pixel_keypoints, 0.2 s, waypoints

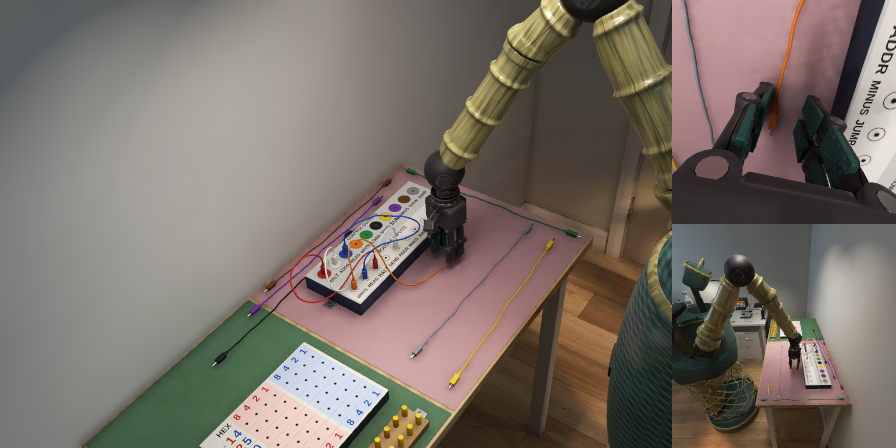R 258 54 1794, 12 73 67, -62 -47 63, 36. Base. Camera 1270, -9 -76 -65

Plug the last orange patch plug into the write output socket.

R608480503618546503601528503 B500500500
